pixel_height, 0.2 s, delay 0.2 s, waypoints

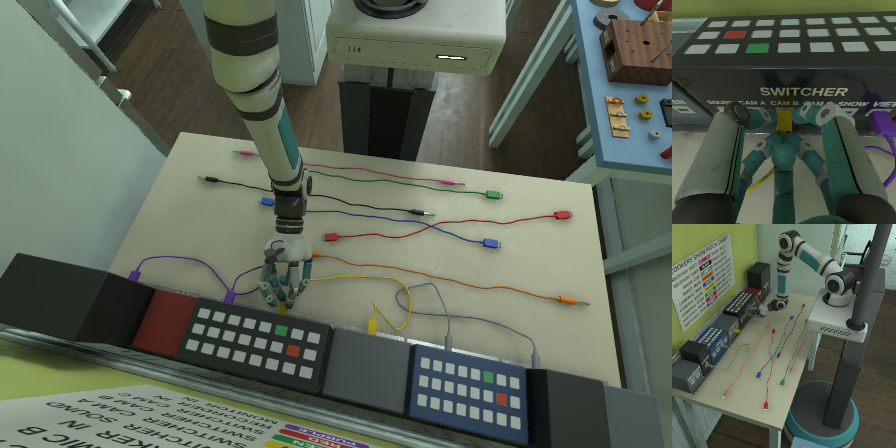R -160 670 128, -12 53 -84, -48 71 51, 23, tips 0 -28 146, 27 -9 147, 2 10 145, 12 -17 93, -11 0 145. Base. Camera 735, -6 91 41, 100 7 0

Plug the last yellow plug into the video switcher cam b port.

R284296063499500501484t500500500i500500499m496491495r500500500l510502495 B500500500
